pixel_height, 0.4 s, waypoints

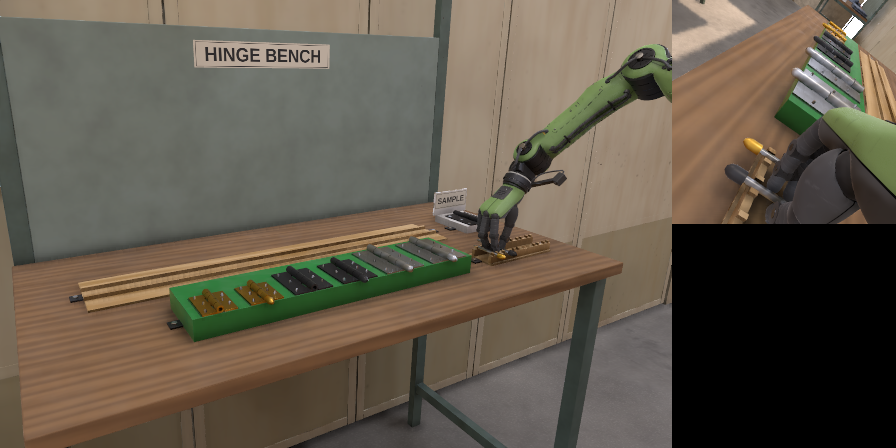R 378 401 1158, 0 100 -1, -85 0 -52, 8, tips 15 35 125, 24 58 126, 6 59 125, -10 41 66. Base. Camera 431, 1 29 96, 100 -2 0

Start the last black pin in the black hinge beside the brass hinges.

R496245031500500500492t500504500i500495500m500494500r500500500
